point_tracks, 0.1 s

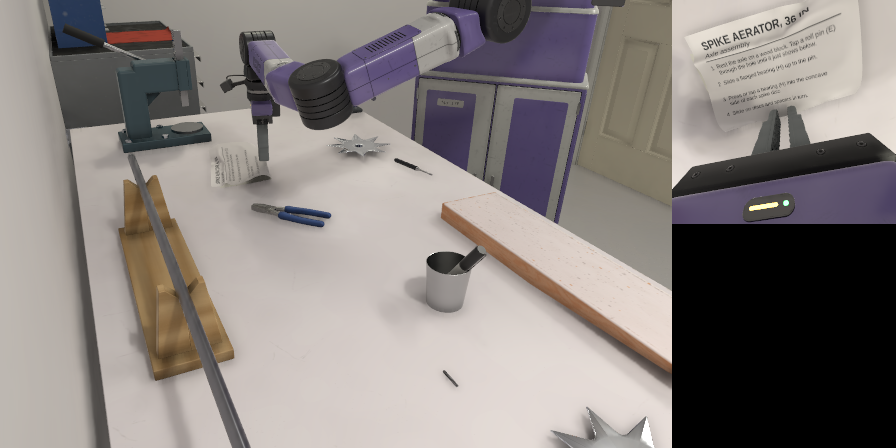R -182 -175 1404, -1 88 47, -17 -47 87, 14. Camera 541, 1 -88 -47
0: (260.1, 106.6, 1.347)
1: (263.1, 155.8, 1.389)
2: (262.2, 151.0, 1.418)

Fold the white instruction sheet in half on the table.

0: (260.4, 111.8, 1.355)
1: (263.7, 160.5, 1.397)
2: (262.4, 155.6, 1.426)
